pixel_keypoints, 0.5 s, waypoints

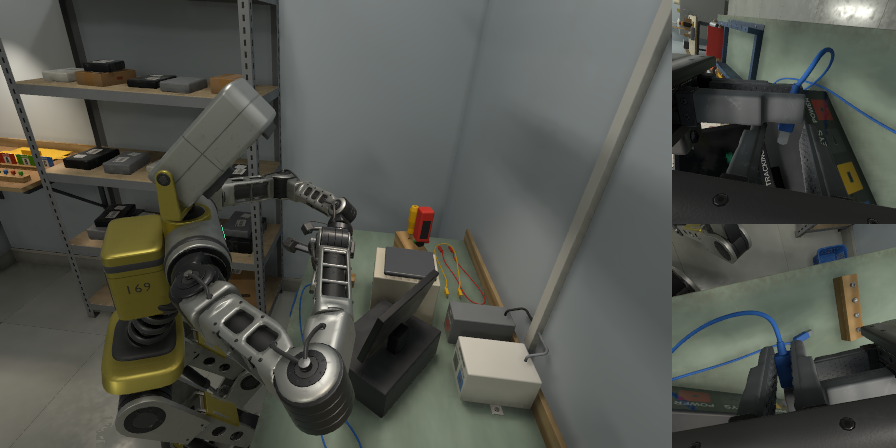R -38 143 867, -15 50 85, 16 -84 52, 14. L -10 140 872, -13 84 -53, 1 53 84, 30. Base. Camera 697, 5 -88 -47

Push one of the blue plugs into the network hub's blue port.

R490557500483594504485582496 L502510514496578514495566515
